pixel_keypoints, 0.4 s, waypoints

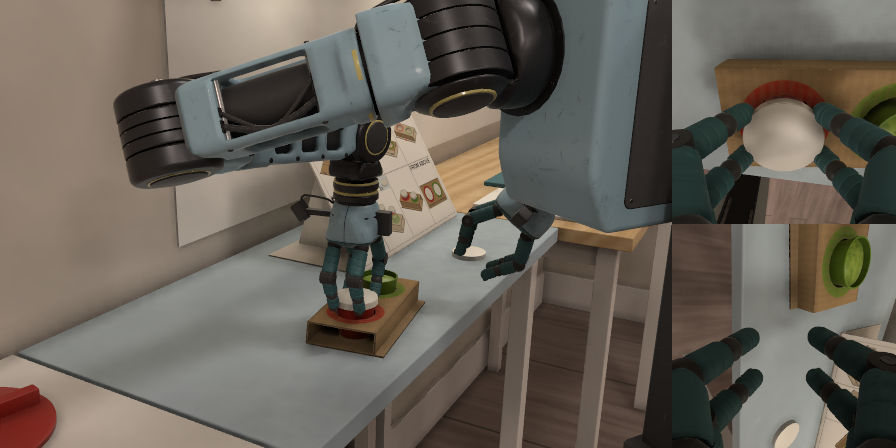R 210 47 1107, -58 68 45, -72 -68 11, 34, tips 18 -25 131, 19 25 131, -19 26 131, -19 -25 131. L 25 97 1023, -1 96 28, 37 -26 89, 41, tips 20 28 130, 19 -29 130, -19 -31 130, -19 30 130. Base. Camera 1307, 0 -96 -29

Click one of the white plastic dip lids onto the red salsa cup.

R697461500655566500626525500t500500500i500499500m500500500r500500500 L519457493523577487511593500t499482495i500531489m500531489r500469489 B500500500
